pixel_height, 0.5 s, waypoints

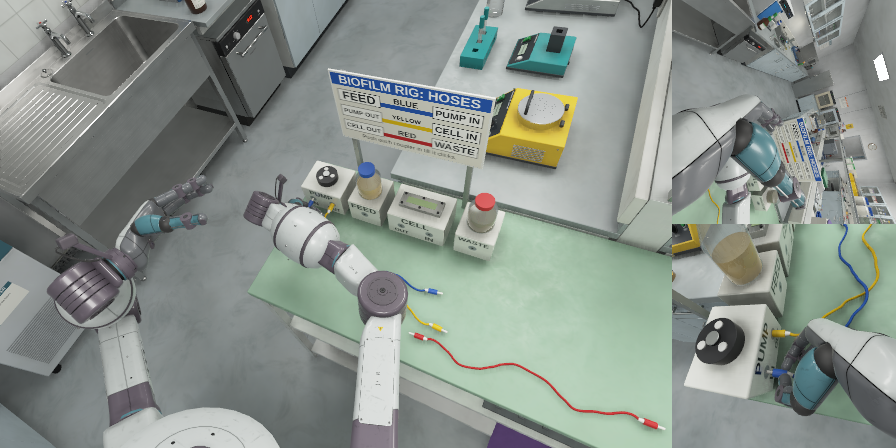R -294 1111 781, -6 67 74, 75 52 -41, 0, tips 24 42 134, 27 69 137, 9 56 78. L -378 595 460, 94 -1 34, 31 -36 -88, 119, tips 21 13 152, 30 -130 154, 6 -130 154. Base. Camera 1153, -15 83 53, 98 18 0

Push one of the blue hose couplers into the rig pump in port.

R309205046499499500499t502519490i504482488m500500500 L199200558 B500500500
